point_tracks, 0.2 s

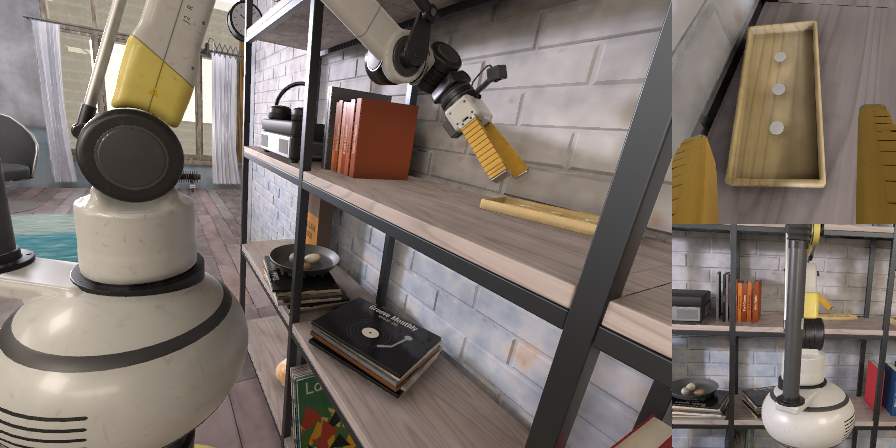R 318 -83 599, 47 85 -23, -64 15 -75, 111. Camera 572, 10 -96 -28
0: (475.2, 123.6, 0.627)
1: (521.3, 174.7, 0.648)
2: (503.2, 178.3, 0.550)

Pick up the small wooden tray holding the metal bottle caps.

0: (490.4, 135.2, 0.623)
1: (538.9, 187.1, 0.635)
2: (515.1, 191.4, 0.545)
